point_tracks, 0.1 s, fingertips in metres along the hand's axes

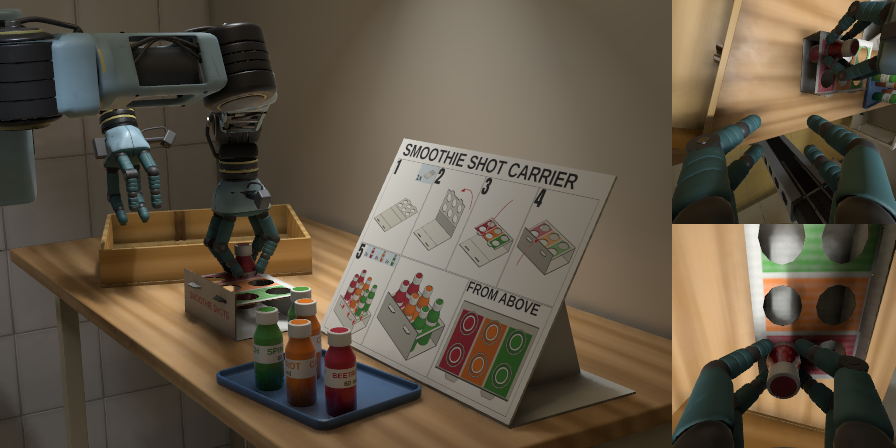R -142 62 1658, 3 98 20, -86 12 -49, 21, tips 19 -19 130, 19 19 130, -19 17 130, -19 -17 130. L -315 -25 1722, 26 94 -21, 43 -31 -84, 47, tips 19 31 131, 19 -32 131, -19 -31 132, -19 31 131. Base. Camera 471, -3 -98 -21
0: (238.7, 186.2, 1.634)
1: (254.3, 261.4, 1.668)
2: (230.2, 265.2, 1.648)
3 thumb: (0.019, -0.019, 0.130)
4 index: (0.019, 0.019, 0.130)
5 middle: (-0.019, 0.017, 0.130)
6 ring: (-0.019, -0.017, 0.130)
10: (121.2, 137.8, 1.748)
11: (143.7, 200.4, 1.694)
12: (131.9, 214.0, 1.751)
13 thumb: (0.019, 0.031, 0.131)
14 index: (0.019, -0.032, 0.131)
15 middle: (-0.019, -0.031, 0.132)
16 ring: (-0.019, 0.031, 0.131)
base: (0.000, 0.000, 0.000)

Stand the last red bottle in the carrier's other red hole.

0: (238.3, 176.2, 1.631)
1: (254.1, 251.8, 1.665)
2: (229.7, 255.5, 1.644)
6 ring: (-0.019, -0.018, 0.130)
10: (121.2, 137.8, 1.748)
11: (143.7, 200.3, 1.694)
12: (131.9, 214.0, 1.751)
14 index: (0.019, -0.031, 0.131)
15 middle: (-0.019, -0.032, 0.131)
